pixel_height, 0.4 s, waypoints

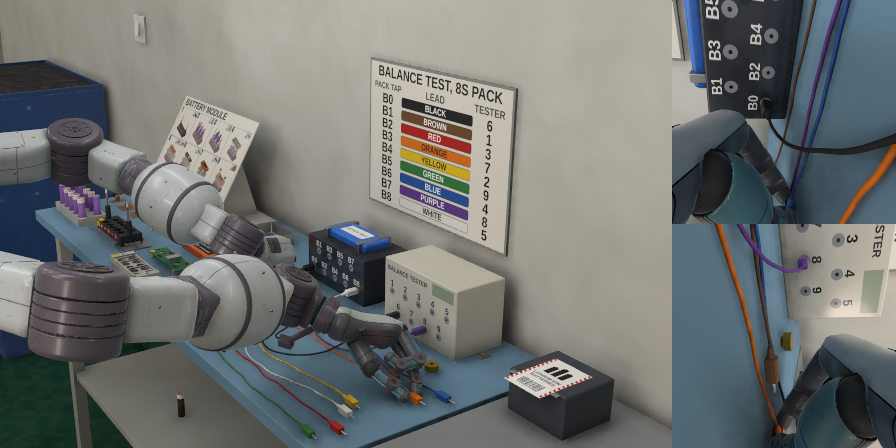R 118 747 1340, 49 60 -63, 83 -9 56, 0, tips 20 45 153, 24 72 155, 8 54 89. L -166 746 1860, -37 62 69, -84 9 -53, 0, tips 20 -47 153, 24 -74 156, 8 -54 90. Base. Camera 763, 0 32 95, 100 0 0

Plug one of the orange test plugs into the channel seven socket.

R407388016500500500501t503511497i502488496m501500493 L259271015499500501500t503478492i505526490m500500494 B500500500
